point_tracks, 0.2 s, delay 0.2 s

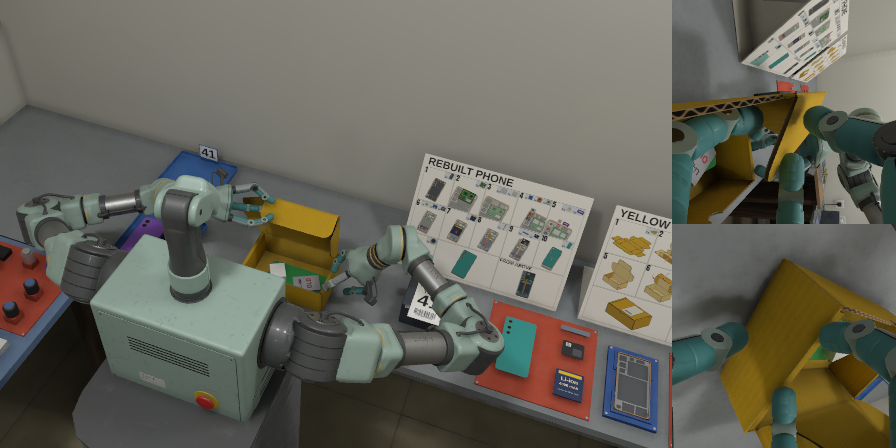R 2 141 1667, -60 41 69, -73 -63 -26, 52, tips 0 -34 146, 29 17 147, -29 17 147. L -166 -37 1667, 96 12 26, 22 -88 -43, 32, tips 0 23 147, 21 -12 146, -24 -7 146. Base. Camera 2151, 6 -71 -71
0: (367.0, 262.5, 1.584)
1: (346.7, 290.0, 1.676)
2: (325.1, 272.0, 1.658)
3: (0.000, -0.034, 0.146)
4: (0.029, 0.017, 0.147)
5: (-0.029, 0.017, 0.147)
10: (217.2, 201.7, 1.636)
11: (268.6, 198.4, 1.656)
12: (264.8, 217.3, 1.678)
13: (0.000, 0.023, 0.147)
14: (0.021, -0.012, 0.146)
15: (-0.024, -0.007, 0.146)
base: (0.000, 0.000, 0.000)

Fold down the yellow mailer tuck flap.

0: (365.7, 264.3, 1.588)
1: (346.3, 292.1, 1.680)
2: (324.0, 274.0, 1.662)
4: (0.034, 0.011, 0.148)
5: (-0.031, 0.014, 0.147)
10: (216.5, 193.7, 1.627)
11: (269.1, 189.0, 1.649)
12: (263.0, 218.0, 1.658)
13: (0.000, 0.030, 0.147)
14: (0.031, -0.017, 0.147)
15: (-0.028, -0.026, 0.147)
